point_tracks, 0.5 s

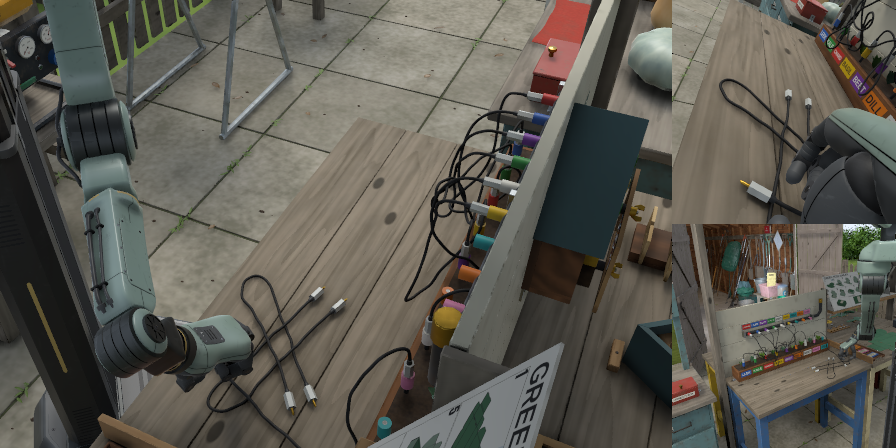R -190 232 1139, -8 65 76, 78 -43 45, 21, tips 22 29 129, 22 85 131, 8 53 90, -13 48 80. Base. Camera 980, 0 -74 -68
0: (211.1, 328.7, 1.048)
1: (203.8, 376.4, 1.130)
2: (226.0, 362.8, 1.148)
3: (0.022, 0.029, 0.129)
4: (0.022, 0.085, 0.131)
5: (0.008, 0.053, 0.090)
6: (-0.013, 0.048, 0.080)
base: (0.000, 0.000, 0.000)

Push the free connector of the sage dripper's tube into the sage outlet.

0: (213.2, 328.6, 1.068)
1: (206.9, 374.9, 1.151)
2: (226.4, 362.9, 1.167)
3: (0.022, 0.033, 0.129)
4: (0.022, 0.080, 0.131)
6: (-0.014, 0.048, 0.080)
